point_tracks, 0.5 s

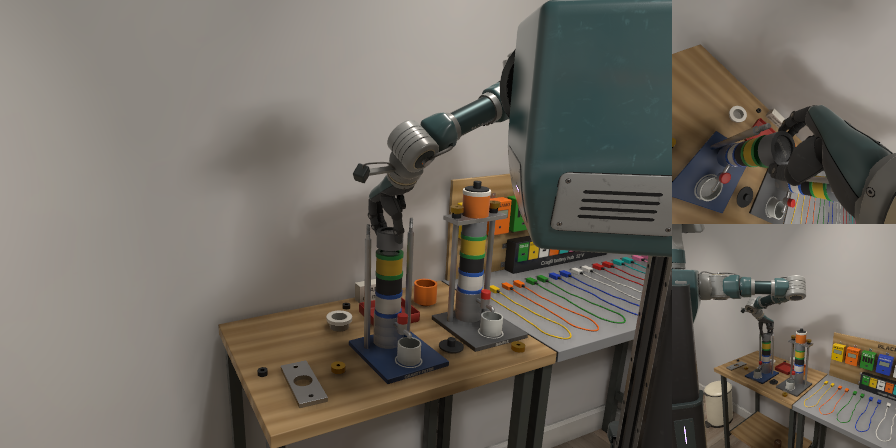R 112 18 1068, 17 92 35, -44 -25 86, 48, tips 15 14 124, 24 77 125, 6 77 125, -10 43 56, -22 42 51. Base. Camera 595, -1 -96 -29
0: (380.4, 177.1, 1.026)
1: (397.3, 236.2, 1.039)
2: (380.0, 227.6, 1.097)
3: (0.015, 0.014, 0.124)
4: (0.024, 0.077, 0.125)
5: (0.006, 0.077, 0.125)
6: (-0.010, 0.043, 0.056)
7: (-0.022, 0.042, 0.051)
base: (0.000, 0.000, 0.000)

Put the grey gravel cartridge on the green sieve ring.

0: (379.7, 183.6, 1.031)
1: (394.6, 241.4, 1.050)
2: (381.1, 234.4, 1.096)
3: (0.018, 0.043, 0.117)
4: (0.023, 0.062, 0.122)
5: (0.005, 0.061, 0.121)
6: (-0.010, 0.043, 0.055)
7: (-0.021, 0.041, 0.052)
